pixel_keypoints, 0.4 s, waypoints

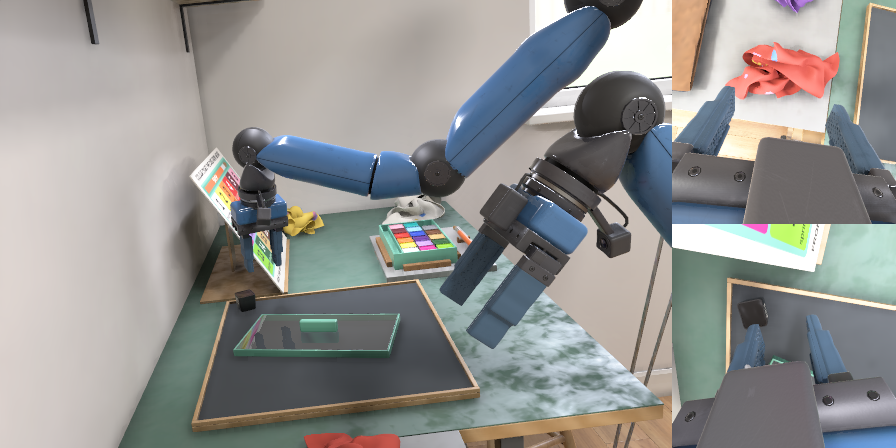R -139 70 1202, 2 90 43, 92 -19 36, 44. L 130 81 608, -56 81 16, -7 -25 97, 94. Camera 457, -10 -96 -25

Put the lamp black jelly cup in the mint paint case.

R400489500389580500421569501 L709472500
